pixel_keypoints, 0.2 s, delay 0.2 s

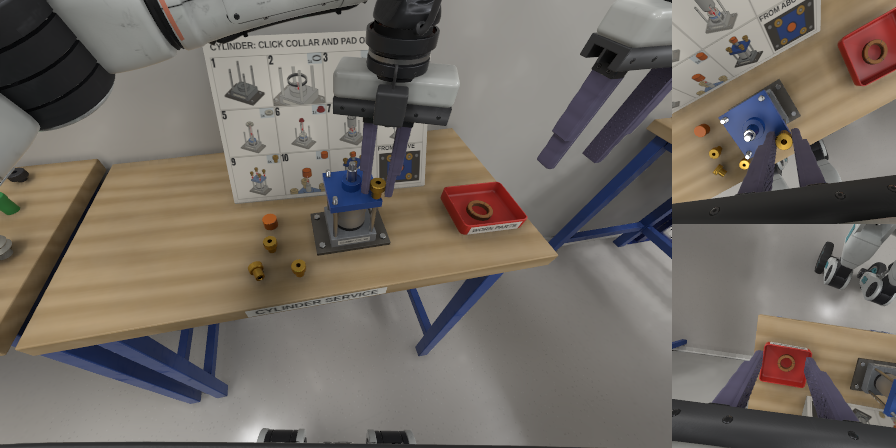R 326 -96 375, 0 64 77, -98 14 -12, 62. L 64 -60 417, 0 64 77, 98 16 -13, 24. Base. Head 0 50. Camera 426, 0 -64 -77

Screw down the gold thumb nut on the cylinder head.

L552327499544446492537434507 B500500500
